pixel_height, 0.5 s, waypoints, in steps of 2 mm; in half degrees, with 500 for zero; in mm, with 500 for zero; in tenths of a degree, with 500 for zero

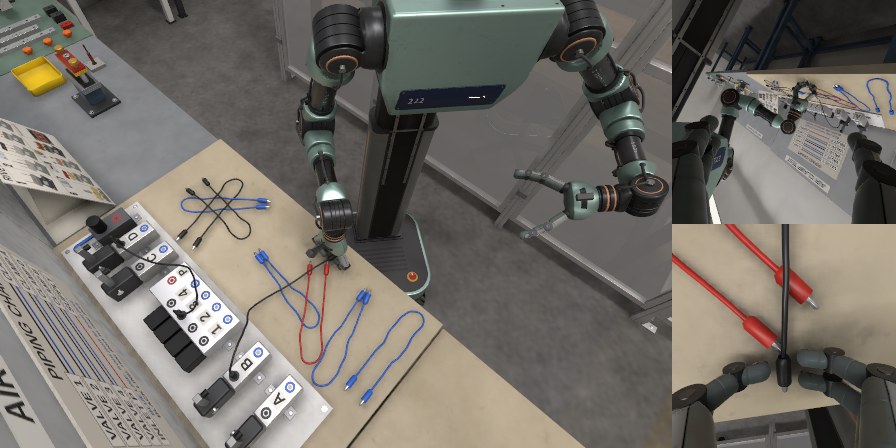R 8 953 450, -3 100 0, -65 -2 76, 24, tips 0 -21 130, 12 20 131, -12 20 131. L 464 717 485, -93 35 13, 1 36 -93, 126, tips 0 75 145, 12 -74 147, -12 -74 147. Base. Camera 1780, 2 86 51, 100 -2 0

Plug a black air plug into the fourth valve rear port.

R330258411499501502498t500502500i500498500m500498500 L523203532 B500500500
